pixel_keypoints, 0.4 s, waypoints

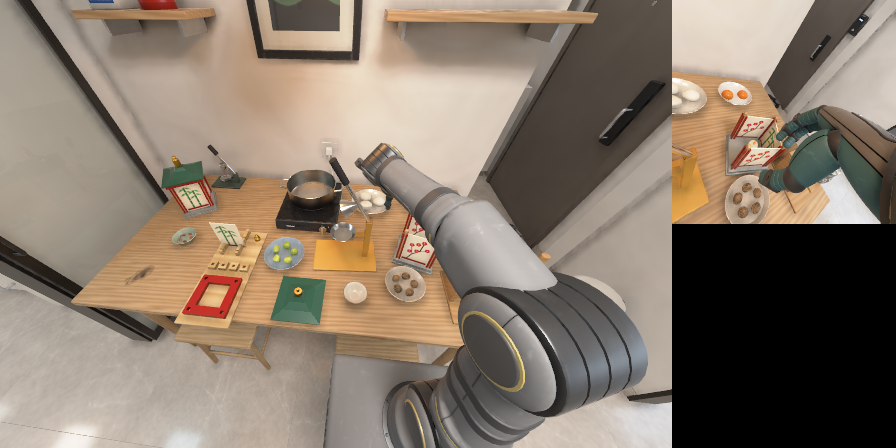R 164 -57 607, -5 53 85, 88 -37 29, 40, tips 13 13 104, 20 65 105, 6 65 105. Base. Head 6 46. Camera 789, 0 -70 -72

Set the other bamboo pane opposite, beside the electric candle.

R574419500549474498569461502t500500500i500500500m500501500 B491592501
